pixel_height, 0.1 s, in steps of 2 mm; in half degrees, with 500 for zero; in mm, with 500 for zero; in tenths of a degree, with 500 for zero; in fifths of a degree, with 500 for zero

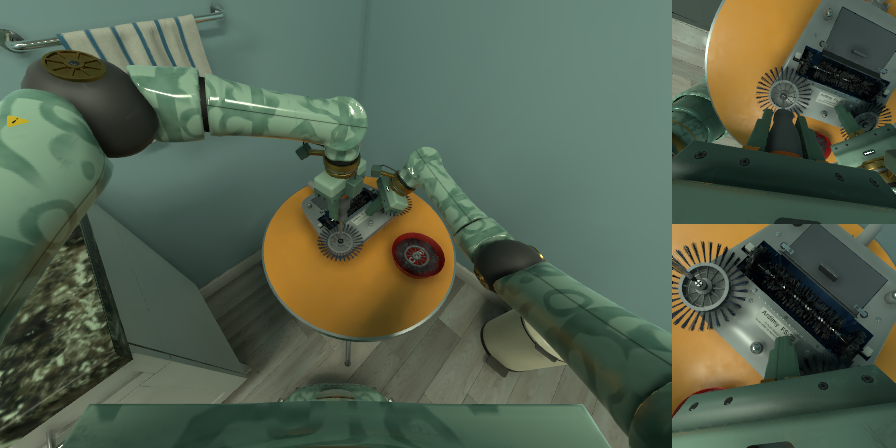R 106 523 458, -51 86 3, -12 -11 99, 0. L 9 397 353, -1 100 1, 65 0 76, 32. Base. Head 0 52. Camera 1334, 0 79 62, 100 0 0

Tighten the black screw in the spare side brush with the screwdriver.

R369212402500500499501 L339210465500507500468 B500500500
